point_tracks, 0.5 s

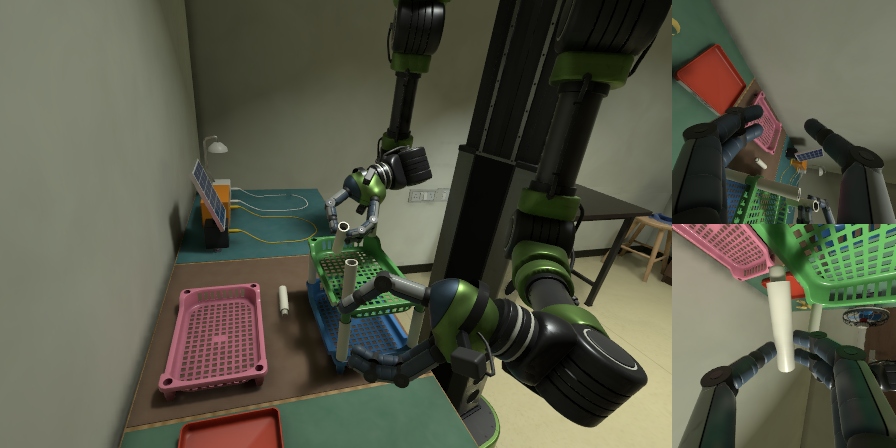R 13 13 642, -42 75 -51, 90 42 -12, 14, tips 0 -15 144, 12 16 146, -12 16 146. L 24 125 392, -95 19 26, -22 -97 -10, 45, tips 0 31 145, 12 -31 146, -12 -31 146. Base. Camera 538, 7 -90 -42
0: (365.1, 185.7, 0.703)
1: (333.8, 225.9, 0.644)
2: (349.9, 233.3, 0.640)
3: (0.000, -0.015, 0.144)
4: (0.012, 0.016, 0.146)
5: (-0.012, 0.016, 0.146)
10: (463.2, 318.6, 0.361)
11: (349.6, 304.1, 0.389)
12: (361.6, 356.3, 0.395)
13: (0.000, 0.031, 0.145)
14: (0.012, -0.031, 0.146)
15: (-0.012, -0.031, 0.146)
base: (0.000, 0.000, 0.000)

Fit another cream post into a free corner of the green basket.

0: (415.1, 199.4, 0.689)
1: (407.2, 232.1, 0.594)
2: (418.4, 234.8, 0.592)
3: (0.000, 0.007, 0.133)
4: (0.012, -0.005, 0.137)
5: (-0.012, -0.006, 0.137)
10: (463.1, 318.6, 0.361)
11: (349.5, 304.1, 0.389)
12: (361.6, 356.5, 0.395)
13: (0.000, 0.032, 0.145)
14: (0.012, -0.030, 0.146)
15: (-0.012, -0.030, 0.146)
